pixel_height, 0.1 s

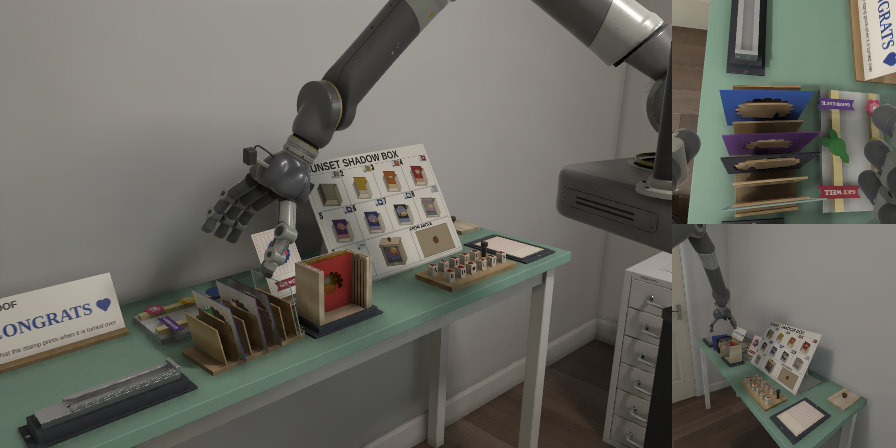R -160 343 1028, -51 83 -22, -61 -17 78, 134, tips 0 -80 176, 30 77 178, 0 77 178, -30 77 178. Camera 538, 0 29 96, 100 1 0

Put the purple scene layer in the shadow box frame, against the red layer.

R230254181500478496501i500500499m500500500r500500500
